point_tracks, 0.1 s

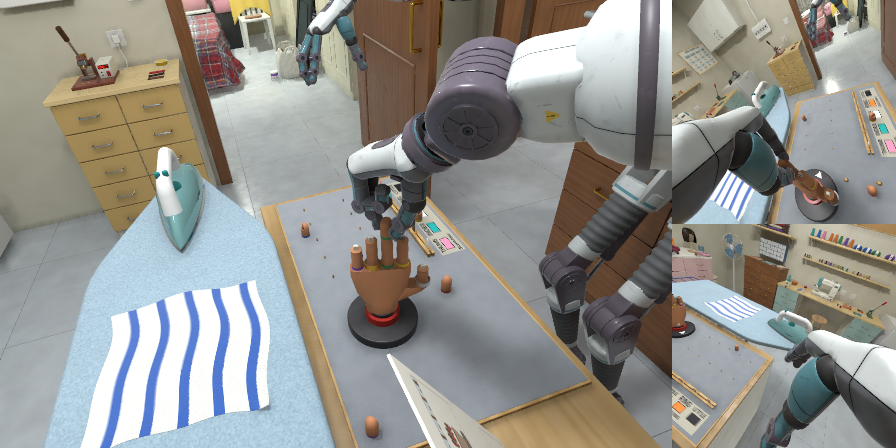R 2 -379 1021, 21 90 38, -89 34 -31, 119, tips 21 -14 152, 30 130 154, 6 130 154. L 71 0 589, 7 76 65, 75 39 -54, 3, tips 23 -42 153, 25 -73 155, 9 -56 79. Camera 573, -10 -80 -60
0: (325.2, 16.6, 0.975)
1: (360.3, 63.3, 1.043)
2: (310.4, 76.0, 1.000)
3: (0.021, -0.014, 0.152)
4: (0.030, 0.130, 0.154)
5: (0.006, 0.130, 0.154)
10: (386.0, 149.4, 0.511)
11: (391.3, 226.3, 0.583)
12: (378.4, 220.0, 0.595)
13: (0.023, -0.042, 0.153)
14: (0.025, -0.073, 0.155)
15: (0.009, -0.056, 0.079)

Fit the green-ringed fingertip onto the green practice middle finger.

0: (325.5, 16.4, 0.975)
1: (360.6, 63.2, 1.042)
2: (310.7, 75.8, 0.999)
3: (0.021, -0.013, 0.152)
5: (0.006, 0.130, 0.155)
10: (387.2, 147.0, 0.509)
11: (391.5, 224.1, 0.582)
12: (380.1, 218.5, 0.592)
13: (0.023, -0.044, 0.152)
14: (0.025, -0.071, 0.154)
